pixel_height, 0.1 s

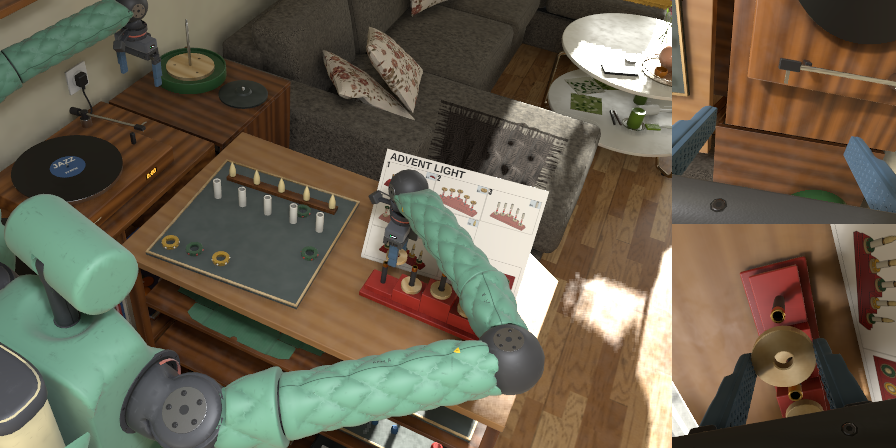R 223 1209 1187, 0 100 0, 46 0 89, 49. L -482 1071 1709, 0 100 0, -87 0 49, 110. Camera 1361, 4 69 73, 100 -6 0

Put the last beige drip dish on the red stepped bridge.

R395253149500500500491 L140074290500500500500
